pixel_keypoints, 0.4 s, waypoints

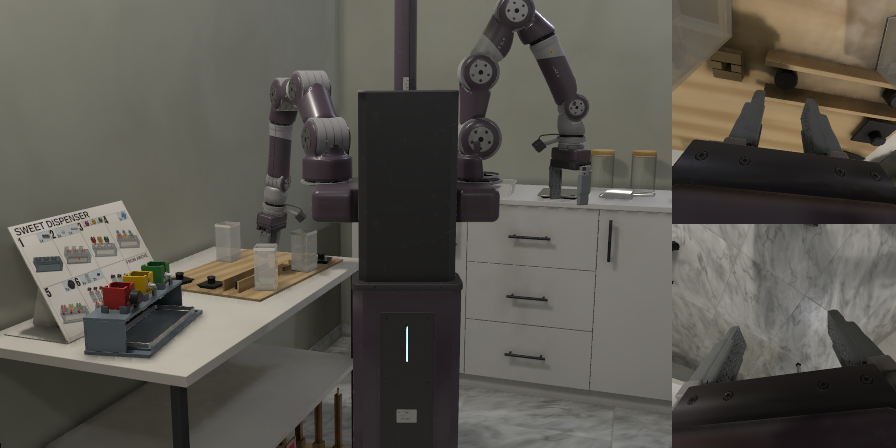R 582 -67 1893, 1 98 19, -37 -17 91, 94. L -207 84 2304, -15 95 27, -45 18 -88, 43. Base. Camera 592, -1 -98 -19

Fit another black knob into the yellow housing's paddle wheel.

R732387500 L435489502426549501437542501 B500500500
